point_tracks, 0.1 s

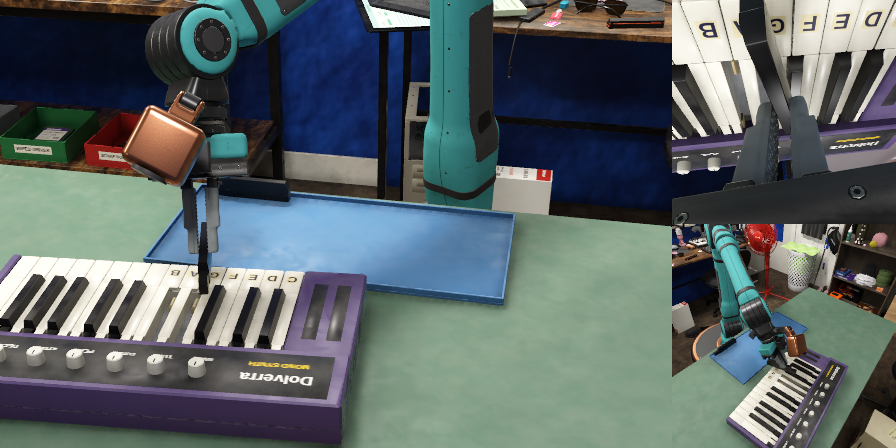R -151 21 1122, 6 100 1, 100 -6 7, 10. Camera 660, -1 -88 -48
0: (196.2, 136.2, 1.121)
1: (188.8, 242.6, 1.121)
2: (215.7, 241.1, 1.123)

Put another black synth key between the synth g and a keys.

0: (189.5, 154.8, 1.081)
1: (175.4, 263.9, 1.083)
2: (193.6, 264.8, 1.081)
